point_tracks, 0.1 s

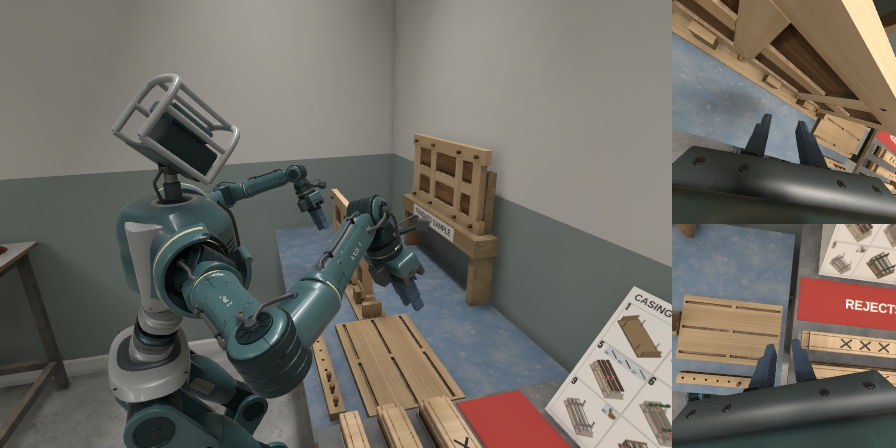R 150 152 753, 45 81 38, 49 13 -86, 22. L -47 7 1363, 44 89 10, 45 -13 -88, 35. Base. Camera 692, -3 -94 -33
0: (386.6, 252.4, 0.707)
1: (403.8, 296.6, 0.771)
2: (418.0, 303.2, 0.735)
10: (306.7, 194.8, 1.351)
11: (325.1, 224.0, 1.339)
12: (318.7, 225.8, 1.387)
base: (0.000, 0.000, 0.000)

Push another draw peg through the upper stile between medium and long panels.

0: (386.6, 252.5, 0.707)
1: (403.8, 296.7, 0.771)
2: (418.0, 303.2, 0.735)
10: (308.5, 201.9, 1.311)
11: (326.2, 232.6, 1.291)
12: (318.5, 235.3, 1.337)
